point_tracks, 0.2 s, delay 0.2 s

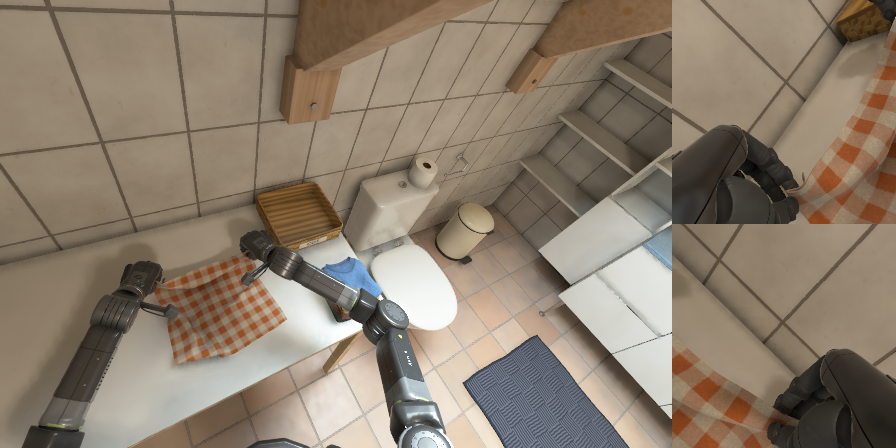R -276 90 1033, -40 34 85, -55 -83 7, 0, tips 15 40 124, 21 54 126, 4 48 125, -13 47 122, -27 49 110. L -499 160 912, -31 33 89, -8 92 -37, 0, tips 15 -42 123, 21 -56 125, 4 -54 125, -13 -51 122, -27 -52 109. Base. Camera 994, 23 -60 -76
0: (253.6, 240.3, 0.931)
1: (247.9, 254.5, 1.032)
2: (244.5, 249.1, 1.033)
3: (0.015, 0.040, 0.124)
4: (0.021, 0.054, 0.126)
5: (0.004, 0.048, 0.125)
6: (-0.013, 0.047, 0.122)
7: (-0.027, 0.049, 0.110)
10: (144.6, 272.6, 0.805)
11: (152.3, 285.0, 0.908)
12: (154.4, 277.8, 0.915)
13: (0.015, -0.042, 0.123)
14: (0.021, -0.056, 0.125)
15: (0.004, -0.054, 0.125)
16: (-0.013, -0.051, 0.122)
17: (-0.027, -0.052, 0.109)
base: (0.000, 0.000, 0.000)

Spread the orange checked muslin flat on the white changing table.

0: (249.1, 238.8, 0.969)
1: (244.1, 252.5, 1.071)
2: (240.9, 247.3, 1.073)
3: (0.016, 0.053, 0.119)
4: (0.020, 0.045, 0.123)
5: (0.004, 0.045, 0.124)
6: (-0.013, 0.048, 0.122)
10: (145.0, 269.4, 0.844)
11: (151.8, 281.5, 0.946)
12: (153.8, 274.5, 0.954)
13: (0.016, -0.044, 0.123)
14: (0.020, -0.053, 0.124)
15: (0.004, -0.053, 0.125)
